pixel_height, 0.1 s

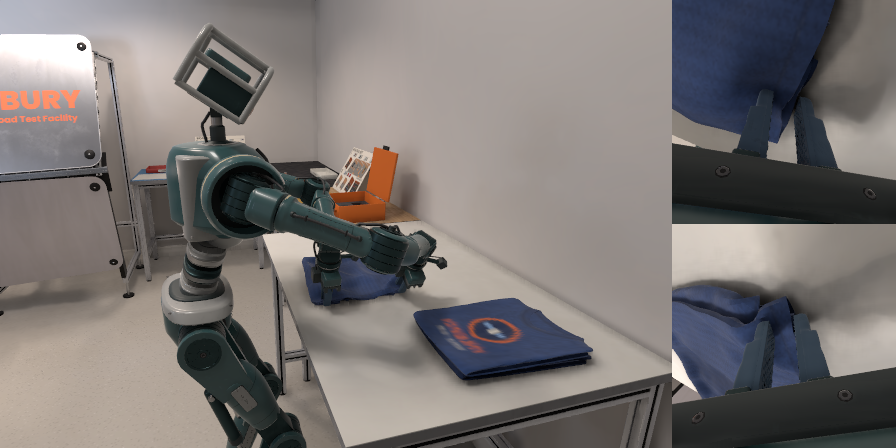R 195 551 1203, -17 82 54, 22 57 -79, 19. L -34 562 1140, -8 95 29, 27 30 -92, 20. Base. Camera 581, 0 28 96, 100 1 0

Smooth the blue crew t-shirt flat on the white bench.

R400284030500500500497 L325297019500500500497
